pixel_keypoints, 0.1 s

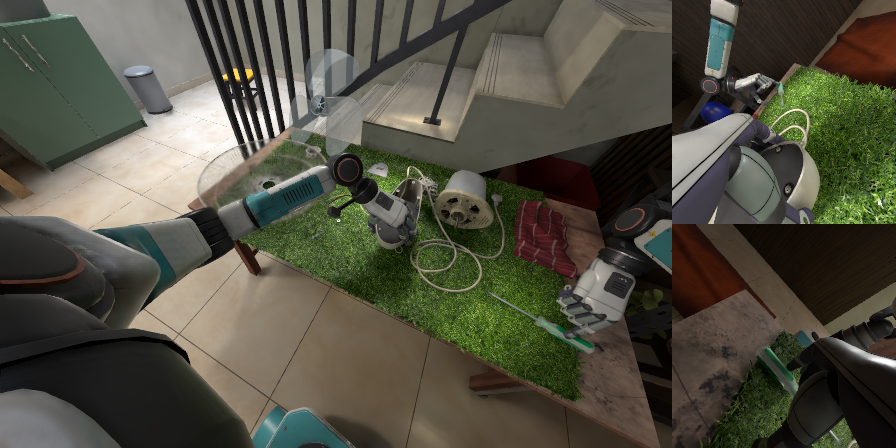R 516 199 500, -11 59 80, -50 66 -56, 57, tips 15 -4 122, 16 99 120, 6 37 87, -9 31 78, -19 32 71. L 144 28 593, 23 56 79, -86 -27 44, 81, tips 15 -1 122, 22 -96 121, 5 -99 123, -13 -106 119, -28 -93 102. Camera 543, 0 -64 -77

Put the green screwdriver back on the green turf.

R789612489726618485728658498t500509499i499491501m500500500r500500500l501500500 L551472503537508497569522509t498479499i500506501m500507501r500506502l500499500
